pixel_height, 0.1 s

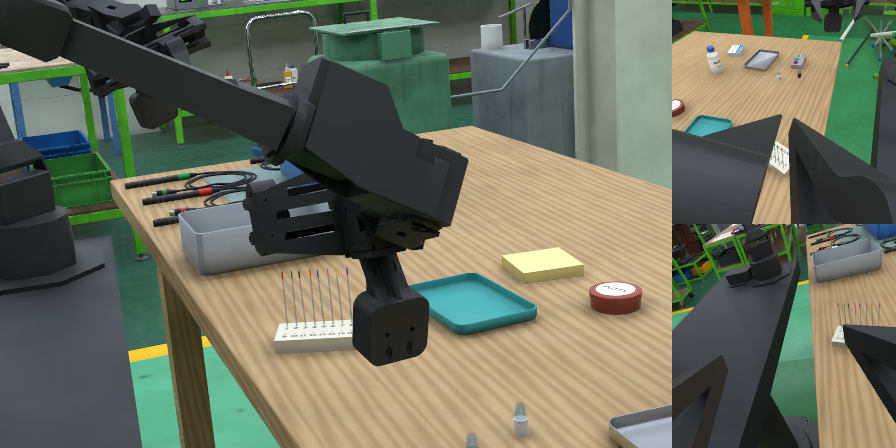R -48 215 815, -45 27 85, 88 3 47, 66. L -179 156 1183, 57 34 -75, -82 28 -49, 6. Camera 424, -2 27 96, 100 8 0

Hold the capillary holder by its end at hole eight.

R303208204490488496500 L200100251522515480500
